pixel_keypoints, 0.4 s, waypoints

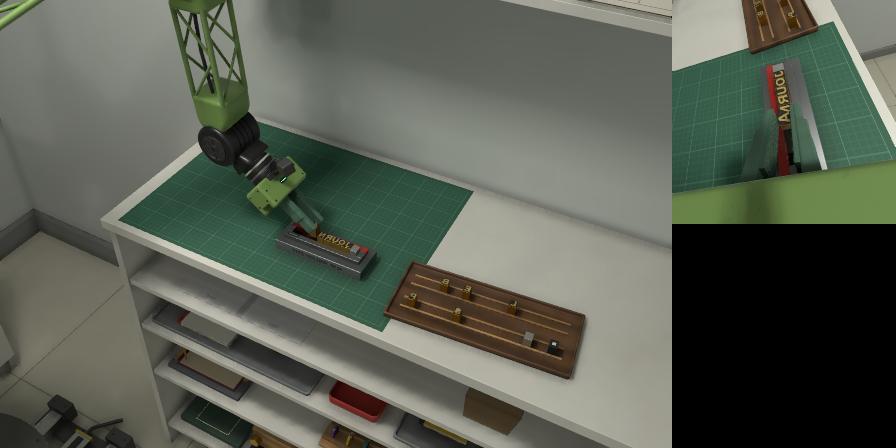R -34 8 1311, 69 72 12, -48 57 -66, 16. Base. Camera 924, 1 -76 -65

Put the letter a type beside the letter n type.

R439446506485509502480518510 B500500500
